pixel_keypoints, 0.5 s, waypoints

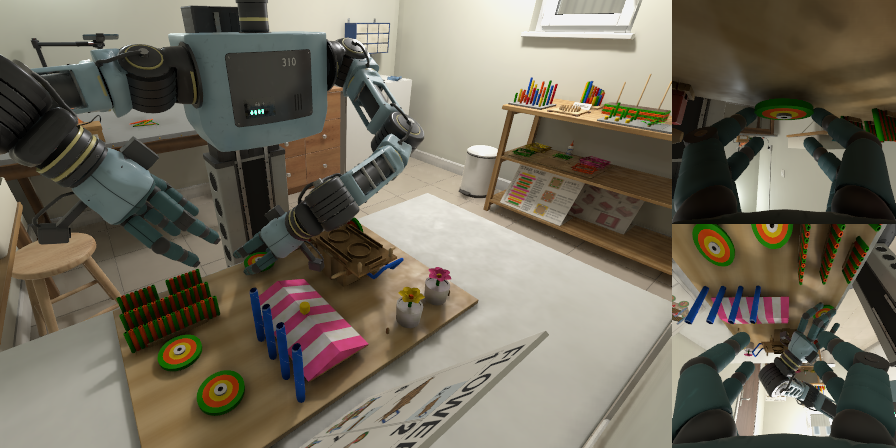R -193 10 445, 48 52 71, -58 -41 70, 70, tips 18 -43 131, 19 43 131, -19 42 131, -19 -42 131. L -159 56 669, -70 39 60, -42 46 -78, 56, tips 19 36 131, 19 -36 131, -19 -31 131, -19 31 131. Base. Camera 429, 0 -86 -51

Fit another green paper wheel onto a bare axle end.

R265424501363531505344490498t500500500i500500500m500500500r500500500 L489419454434474448458476437t500496499i500506500m500502499r500498499 B500500500
